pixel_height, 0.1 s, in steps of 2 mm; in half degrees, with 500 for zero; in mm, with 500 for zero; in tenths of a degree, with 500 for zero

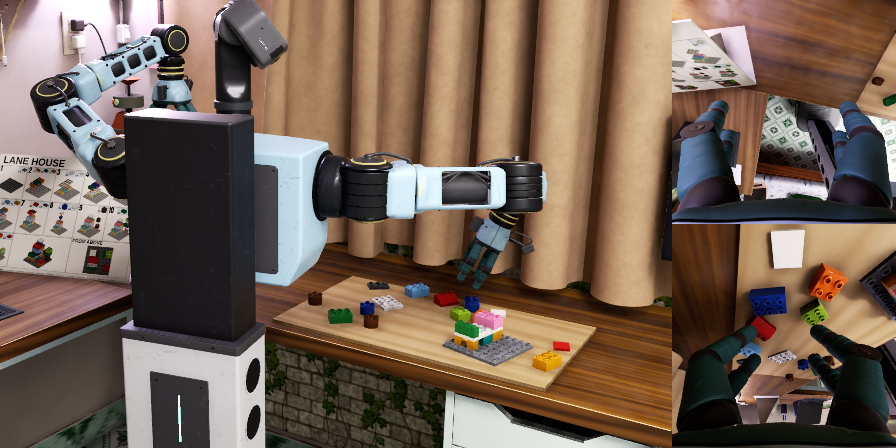R 301 608 1792, -42 90 5, -17 -2 -98, 55, tips 19 -36 131, 19 35 131, -19 36 131, -19 -35 131. L -369 347 1969, 0 100 0, 94 0 -33, 112, tips 19 66 131, 19 -66 131, -19 -66 131, -19 66 131. Base. Camera 1453, 0 27 96, 100 -1 0

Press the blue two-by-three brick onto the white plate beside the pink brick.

R466283408502492505500t500500500i500500500m500501500r500499500 L172137553500500500500 B500500500
